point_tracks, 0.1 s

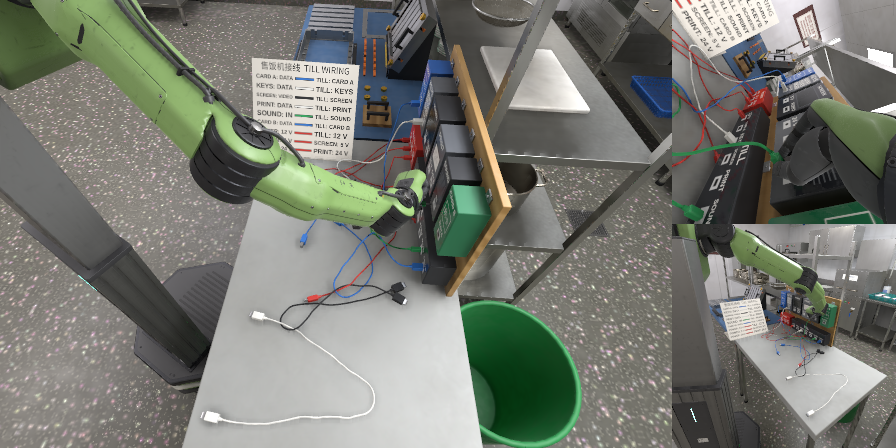R 192 -51 798, 53 33 78, 9 -94 34, 1, tips 15 36 124, 16 59 125, 7 46 62, -10 43 56. Base. Camera 1628, 2 -61 -79
0: (397.4, 178.7, 0.704)
1: (417.0, 205.1, 0.794)
2: (417.0, 196.9, 0.801)
3: (0.015, 0.036, 0.124)
4: (0.016, 0.059, 0.125)
5: (0.007, 0.046, 0.062)
6: (-0.010, 0.043, 0.056)
base: (0.000, 0.000, 0.000)

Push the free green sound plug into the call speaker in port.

0: (397.6, 179.2, 0.703)
1: (416.7, 205.0, 0.795)
2: (416.8, 197.1, 0.801)
3: (0.017, 0.045, 0.121)
4: (0.017, 0.050, 0.123)
